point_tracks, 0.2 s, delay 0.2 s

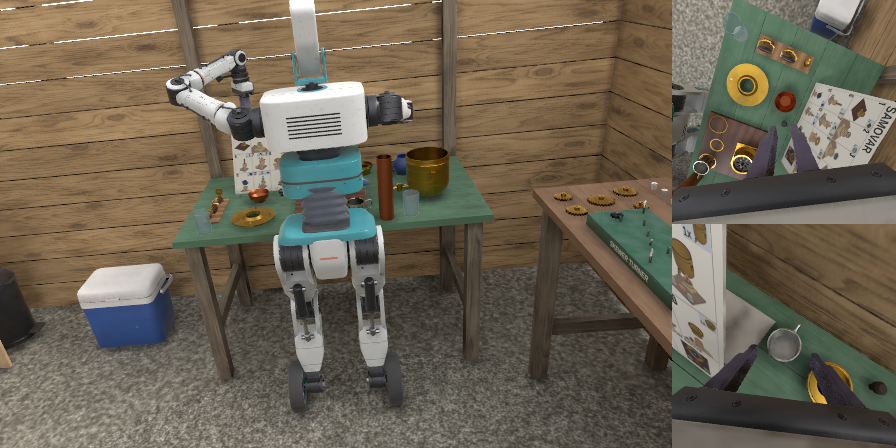R 16 -312 2384, -14 59 80, 89 -28 36, 93. L -362 -420 2095, 10 89 45, -50 -34 79, 24. Base. Camera 1619, -10 -89 -45
0: (342.3, 138.2, 2.289)
1: (327.8, 159.5, 2.364)
2: (349.1, 153.9, 2.405)
10: (242.1, 92.3, 2.042)
11: (245.5, 120.5, 2.113)
12: (249.4, 122.4, 2.078)
base: (0.000, 0.000, 0.000)

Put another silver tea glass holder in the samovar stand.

0: (341.0, 144.5, 2.319)
1: (326.7, 165.3, 2.395)
2: (347.7, 159.6, 2.435)
